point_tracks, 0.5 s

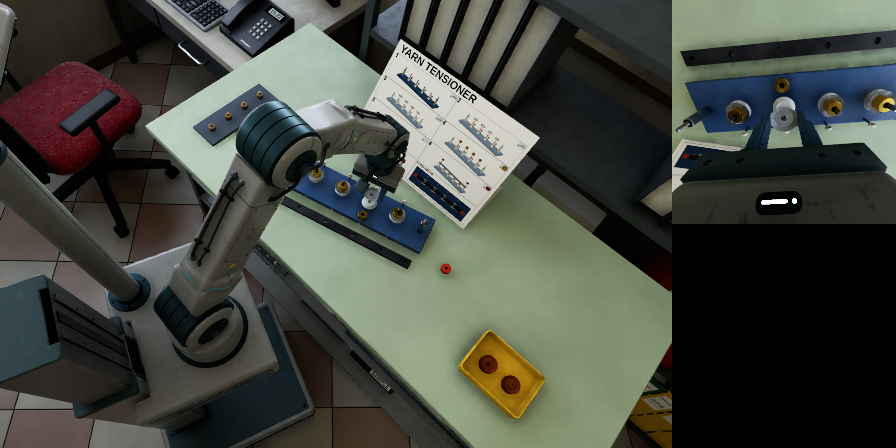R 92 -79 1119, -8 45 89, -88 -45 15, 38. Base. Camera 1040, 7 -45 -89
0: (379.1, 164.3, 1.012)
1: (381.7, 196.5, 1.114)
2: (361.1, 186.5, 1.123)
base: (0.000, 0.000, 0.000)

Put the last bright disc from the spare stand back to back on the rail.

0: (378.2, 167.7, 1.023)
1: (380.1, 198.9, 1.126)
2: (361.1, 189.6, 1.134)
